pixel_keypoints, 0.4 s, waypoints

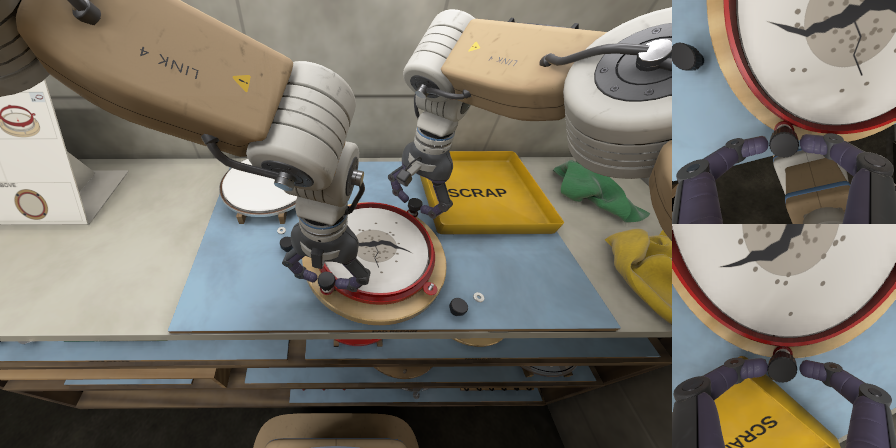R 159 -35 589, 0 66 75, -72 -53 46, 30, tips 0 -24 130, 0 23 130. L -16 98 473, 0 65 76, 97 19 -16, 30, tips 0 24 130, 0 -23 131. Base. Head 0 49. Camera 489, 0 -66 -75

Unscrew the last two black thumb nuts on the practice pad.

R590400501576486492576460508t500500500i500500500 L487520502495608474484567528t500501500i500500500 B500501500 E501500
